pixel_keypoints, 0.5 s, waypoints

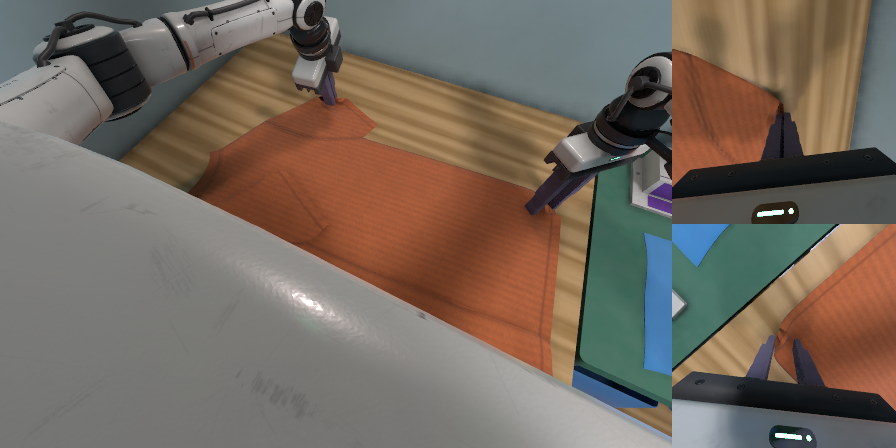R 390 -38 592, 0 50 87, -96 25 -15, 34. L -13 -292 731, 16 18 97, 32 -94 12, 3. Base. Head 29 60. Camera 1308, 0 -50 -87

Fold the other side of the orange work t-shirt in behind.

R744408502711467501691476503 L483259501495306500493315501 B500500500
